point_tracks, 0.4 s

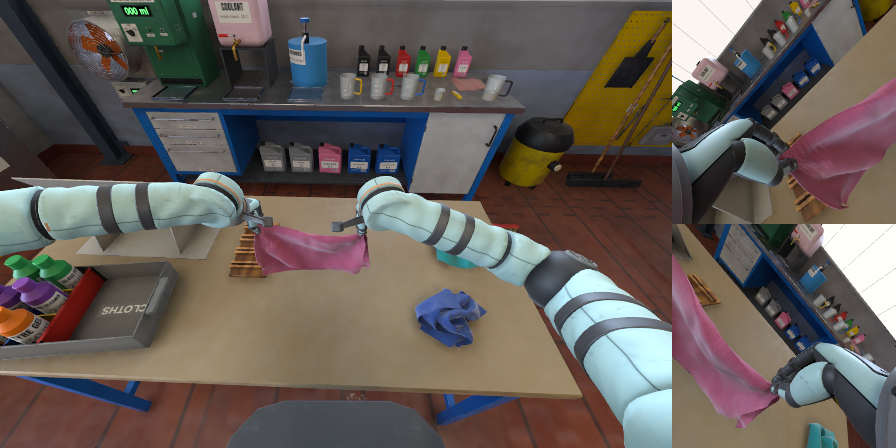R 62 19 613, 0 69 73, -4 -73 69, 0, tips 15 38 103, 18 47 106, 6 40 103. L -187 14 607, 0 69 72, 3 72 -69, 0, tips 15 -37 102, 18 -49 105, 5 -44 103. Base. Head 0 45. Camera 1504, 0 -69 -72
0: (365.2, 192.0, 0.526)
1: (361.2, 233.9, 0.606)
2: (360.4, 227.6, 0.620)
3: (0.015, 0.038, 0.103)
4: (0.018, 0.047, 0.106)
5: (0.006, 0.040, 0.103)
10: (243.2, 189.2, 0.521)
11: (255.7, 232.0, 0.601)
12: (257.2, 225.8, 0.614)
13: (0.015, -0.037, 0.102)
14: (0.018, -0.049, 0.105)
15: (0.005, -0.044, 0.103)
base: (0.000, 0.000, 0.000)
head: (0.002, 0.785)

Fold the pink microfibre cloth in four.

0: (376.8, 173.1, 0.537)
1: (371.3, 216.8, 0.617)
2: (370.5, 211.1, 0.631)
3: (0.018, 0.068, 0.083)
4: (0.016, 0.021, 0.091)
5: (0.004, 0.034, 0.099)
10: (256.8, 171.1, 0.538)
11: (267.0, 215.1, 0.617)
12: (268.5, 209.4, 0.631)
13: (0.018, -0.065, 0.084)
14: (0.016, -0.023, 0.092)
15: (0.004, -0.037, 0.099)
